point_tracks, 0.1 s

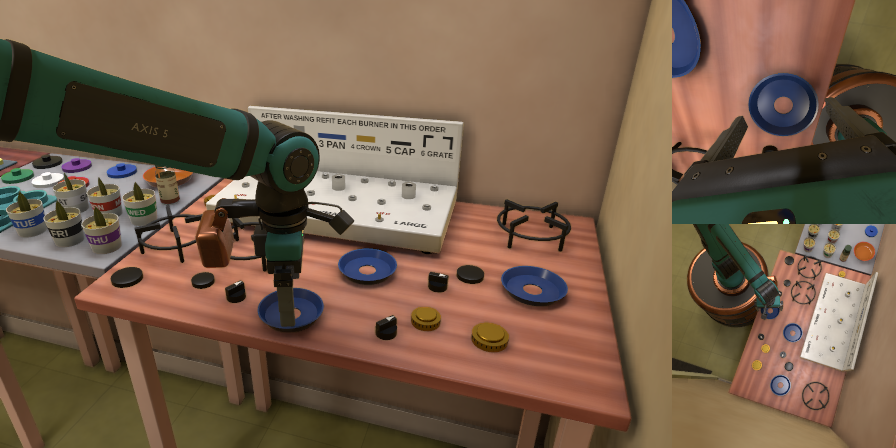R -70 106 810, 2 88 48, 1 48 -88, 110. Camera 522, -2 -88 -48
0: (284.1, 223.7, 0.753)
1: (291.8, 268.8, 0.867)
2: (286.4, 319.3, 0.753)

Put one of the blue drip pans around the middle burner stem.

0: (284.0, 224.9, 0.755)
1: (291.8, 269.8, 0.869)
2: (286.3, 320.2, 0.755)
